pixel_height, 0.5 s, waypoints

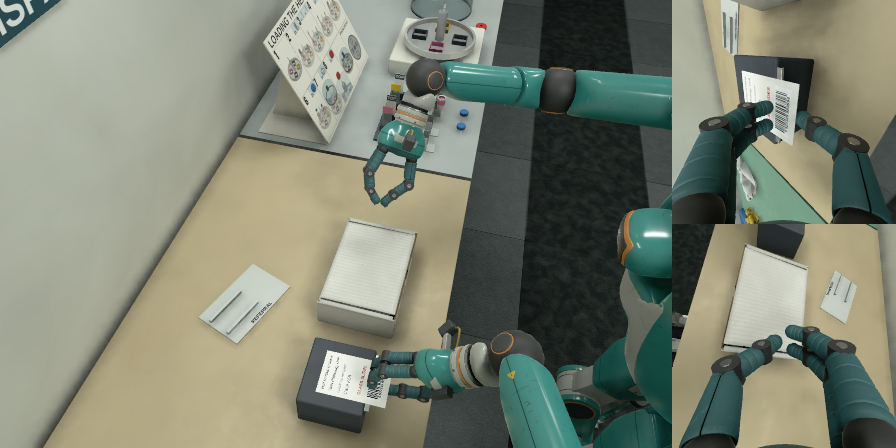R 87 768 753, -33 77 -55, -94 -32 12, 3, tips 0 -10 146, 12 10 147, -12 10 146. L 80 840 404, -69 70 18, 68 71 -17, 24, tips 0 21 146, 12 -20 146, -12 -20 146. Base. Camera 925, 0 75 66, 100 0 0

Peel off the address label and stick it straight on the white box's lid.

R380196157500500500501t500500500i500501500m500501500 L384382084500499500489t500492499i500506499m500505499 B500500500
